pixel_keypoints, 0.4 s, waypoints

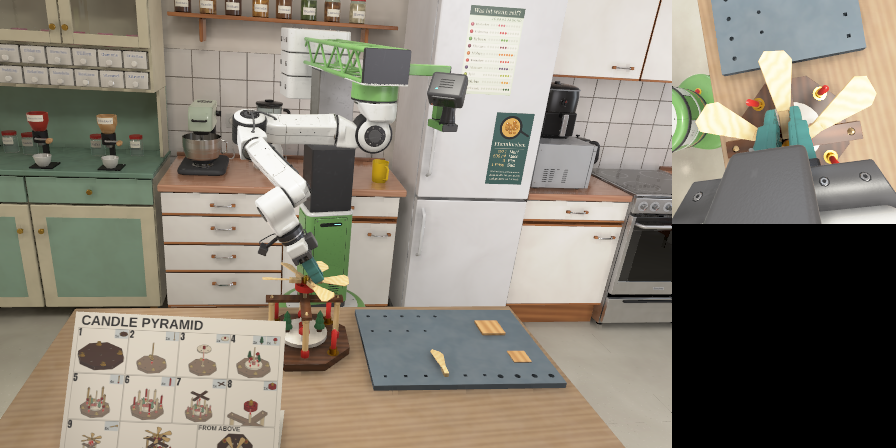R -50 137 1363, 47 80 37, 10 37 -92, 15. Base. Camera 834, 6 -93 -36

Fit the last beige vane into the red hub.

R460505488482555489483564489 B500500500
